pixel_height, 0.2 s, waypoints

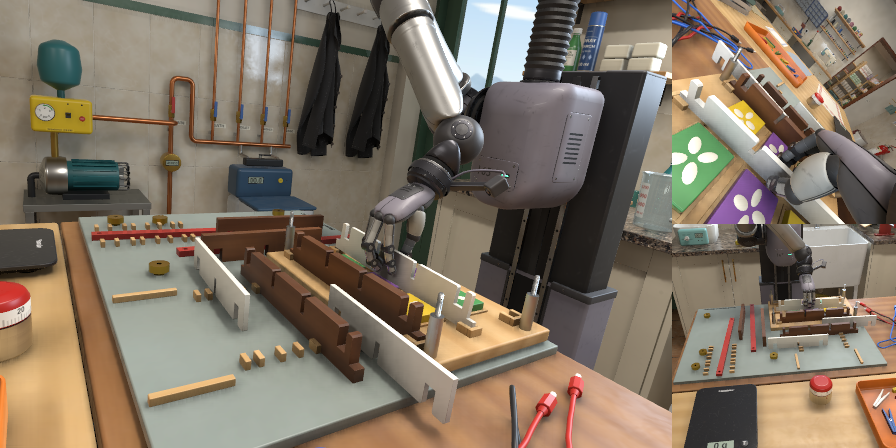R 102 200 582, 0 100 -6, -86 -3 -50, 10, tips 11 28 104, 18 45 105, 4 58 105, -10 46 101. Base. Camera 261, 3 25 97, 99 -12 0

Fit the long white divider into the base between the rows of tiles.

R393265060500501500498t501500499i500496499m500501500r500496499 B500500500
